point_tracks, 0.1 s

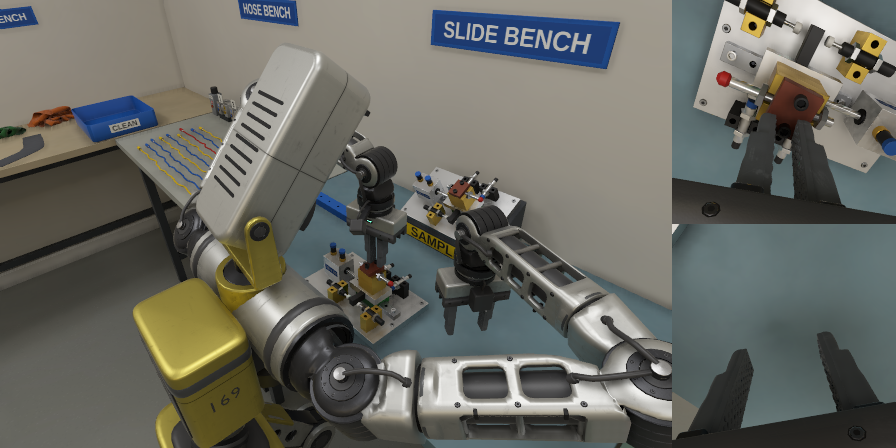R 232 179 739, 6 83 56, 99 -12 6, 50. L 83 71 852, 6 83 56, -77 -32 55, 14. Base. Camera 659, -6 -83 -55
0: (473.5, 272.2, 0.672)
1: (446.0, 326.0, 0.736)
2: (484.2, 320.9, 0.741)
10: (374.9, 208.0, 0.785)
11: (368.6, 254.4, 0.861)
12: (382.3, 260.4, 0.842)
base: (0.000, 0.000, 0.000)

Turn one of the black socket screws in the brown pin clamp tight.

0: (473.5, 272.2, 0.672)
1: (446.0, 326.1, 0.737)
2: (484.2, 321.0, 0.741)
10: (374.9, 208.0, 0.785)
11: (371.3, 255.6, 0.858)
12: (379.5, 259.2, 0.846)
